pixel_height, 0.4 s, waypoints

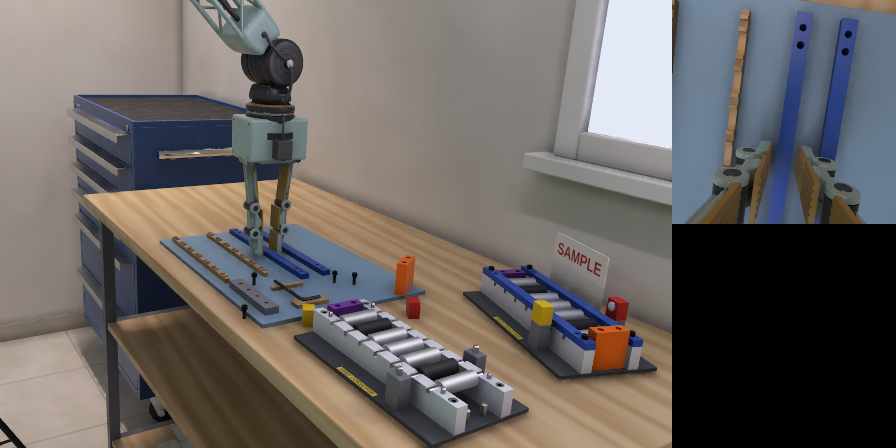R -113 394 1236, 0 100 0, 83 0 55, 28. Base. Camera 429, 2 27 96, 100 -6 0

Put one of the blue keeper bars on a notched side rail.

R265239035500500500479 B500500500
